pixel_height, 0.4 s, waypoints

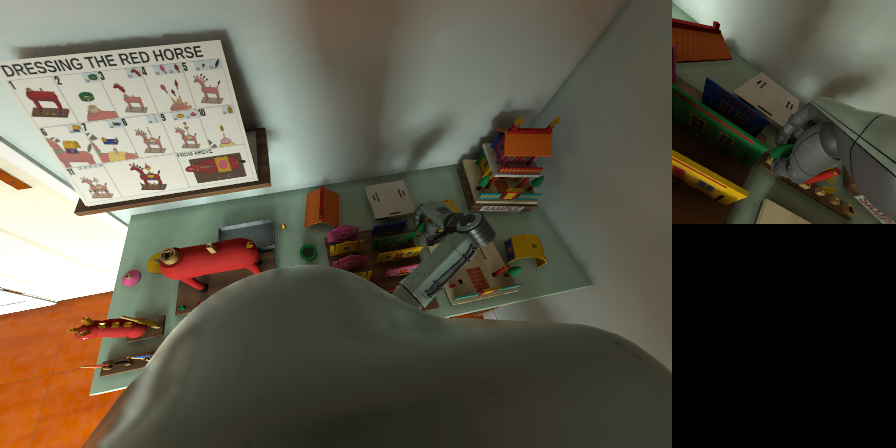R 304 785 434, -2 100 7, -20 -7 98, 22, tips 19 36 149, 31 77 150, 8 77 150, -14 49 78. Base. Head -19 60. Camera 840, 0 87 49, 100 0 0

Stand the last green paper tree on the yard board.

R428227089500500500485t500507498i500497499m500496498r500500496 B500500500
